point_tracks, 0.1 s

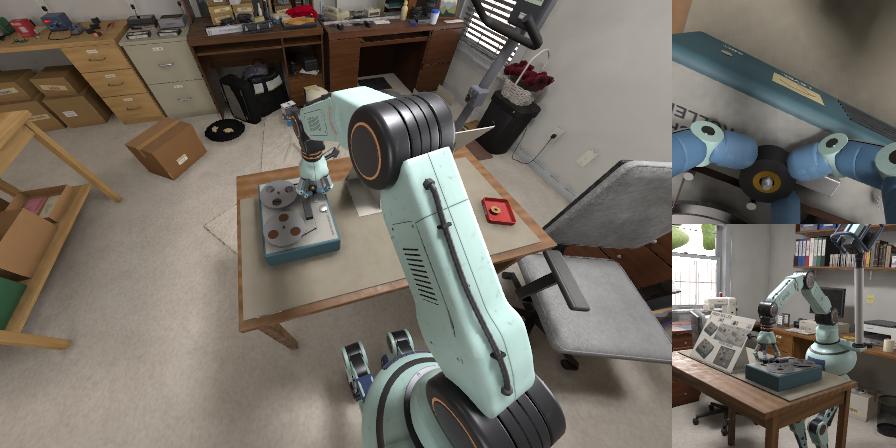R -70 -113 771, -1 56 83, 19 81 -55, 25, tips 0 -26 132, 9 6 132, -20 13 132. Base. Camera 665, 0 -57 -82
0: (312.1, 162.8, 0.672)
1: (313.9, 185.5, 0.783)
2: (315.7, 195.0, 0.759)
3: (0.000, -0.026, 0.132)
4: (0.009, 0.006, 0.132)
5: (-0.020, 0.013, 0.132)
base: (0.000, 0.000, 0.000)

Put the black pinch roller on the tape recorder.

0: (311.8, 163.5, 0.674)
1: (314.0, 187.6, 0.781)
2: (315.2, 193.8, 0.765)
3: (0.000, -0.016, 0.127)
4: (0.004, 0.003, 0.129)
5: (-0.011, 0.003, 0.125)
